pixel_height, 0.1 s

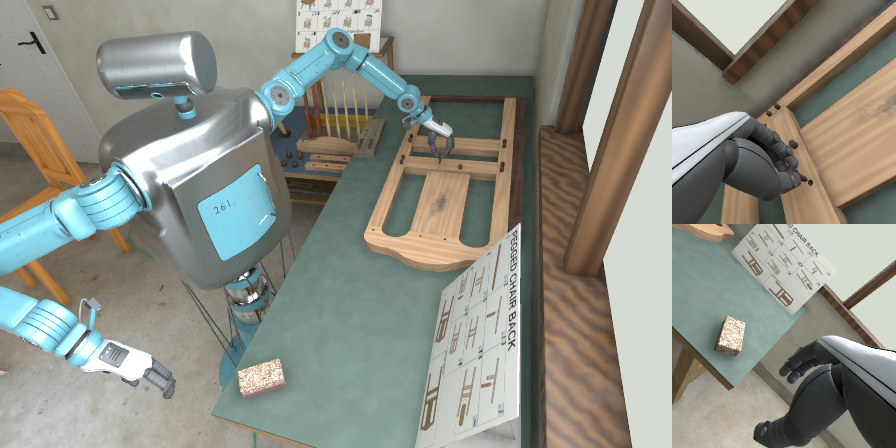R -457 729 419, 0 100 0, 97 0 -25, 64, tips 15 7 124, 21 86 125, 5 86 125. L 254 811 1253, -1 100 0, -98 -1 20, 4, tips 16 -38 124, 23 -55 125, 7 -57 125. Base. Camera 896, -8 65 75, 99 13 0

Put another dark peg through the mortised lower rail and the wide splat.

R150384167500500500501t499500500i500500500m500501500 L439154081500500500496t502486495i499506497m499508496 B500500500
